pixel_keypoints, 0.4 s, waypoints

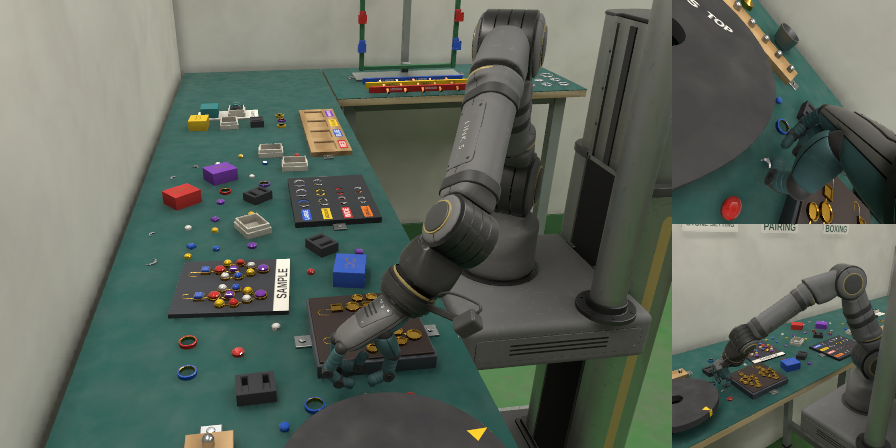R 28 188 711, 0 89 45, -99 6 -12, 6, tips 14 26 91, 15 53 91, 5 37 62. Base. Camera 504, 0 -90 -45

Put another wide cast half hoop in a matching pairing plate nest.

R525639517532762515515765516t500501499i500499500m500500500 B500500500
